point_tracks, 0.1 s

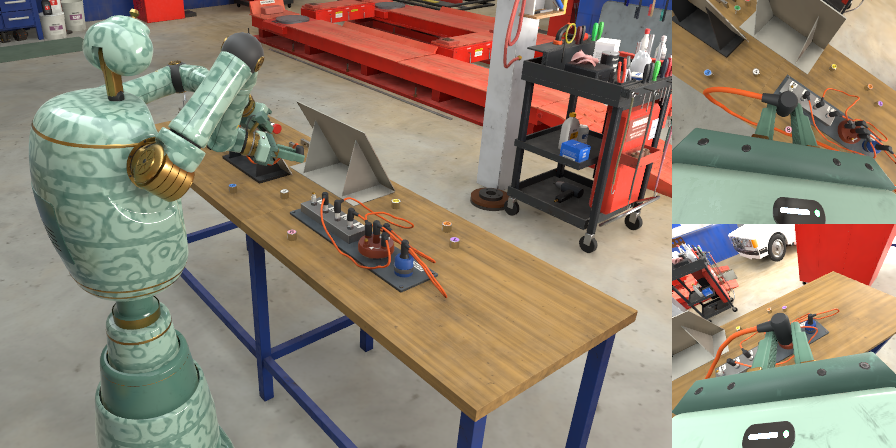R -101 -182 1728, 91 21 35, 22 46 -86, 21. L -210 -287 1918, 36 34 87, 86 24 -45, 21. Base. Camera 1038, 0 -88 -48
0: (254.7, 143.9, 1.686)
1: (296.2, 152.4, 1.746)
2: (298.8, 158.0, 1.710)
10: (244.8, 106.6, 1.814)
11: (269.9, 127.7, 1.909)
12: (258.8, 125.3, 1.927)
base: (0.000, 0.000, 0.000)

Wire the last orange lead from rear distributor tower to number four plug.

0: (260.3, 150.1, 1.705)
1: (301.8, 159.8, 1.755)
2: (303.1, 162.5, 1.738)
10: (250.0, 112.4, 1.833)
11: (271.8, 132.4, 1.932)
12: (266.4, 131.2, 1.941)
